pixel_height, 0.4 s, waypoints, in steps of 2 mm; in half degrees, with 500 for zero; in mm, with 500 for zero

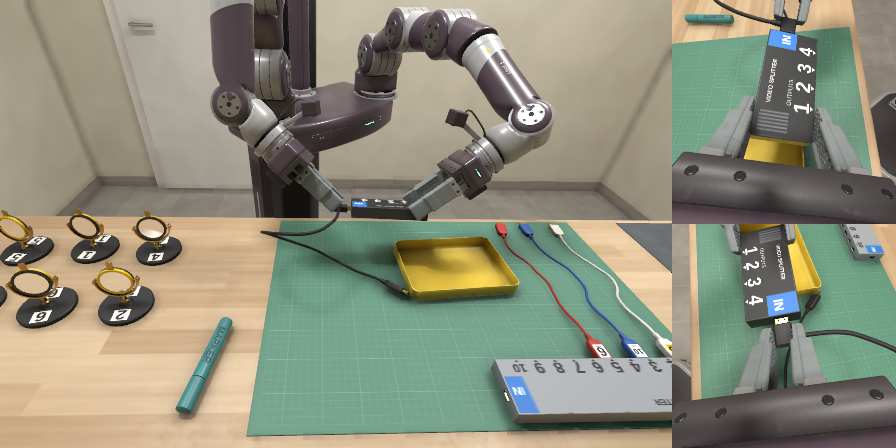R 6 331 531, 73 64 -24, -4 -31 -95, 19. L 150 337 533, -78 61 -16, 3 30 95, 60. Camera 1305, 2 58 81, 100 -3 0

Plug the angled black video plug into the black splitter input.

R339200486500499495482 L413203484500501501490
